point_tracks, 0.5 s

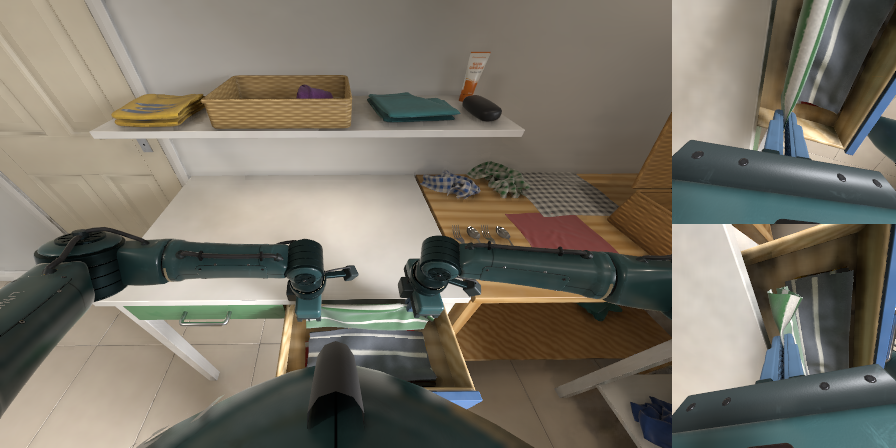R 178 192 565, 0 64 77, 1 77 -64, 4. L -54 197 561, -1 64 77, 2 77 -64, 5. Base. Head 0 43. Camera 1403, 0 -73 -68
0: (424.3, 280.6, 0.473)
1: (409.0, 299.0, 0.572)
2: (411.1, 308.8, 0.557)
10: (308.0, 284.0, 0.469)
11: (311.7, 312.0, 0.553)
12: (312.2, 301.6, 0.569)
base: (0.000, 0.000, 0.000)
head: (0.000, 0.750)

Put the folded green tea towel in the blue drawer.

0: (421.7, 294.1, 0.493)
1: (406.8, 306.3, 0.597)
2: (408.8, 316.8, 0.582)
10: (309.4, 294.9, 0.485)
11: (312.9, 316.8, 0.575)
12: (313.2, 308.4, 0.587)
head: (0.002, 0.748)
